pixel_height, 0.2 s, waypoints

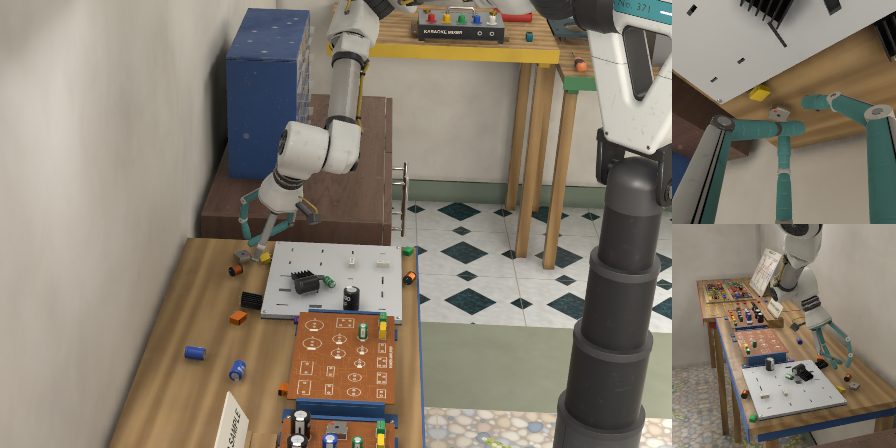R -129 983 1829, -29 88 37, -90 -13 -42, 39, tips 0 19 187, 25 14 200, -25 15 199. Base. Camera 1033, 1 45 89, 100 -2 0

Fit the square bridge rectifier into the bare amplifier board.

R252244043489550526500t500500500i500500500m500500500 B500500500
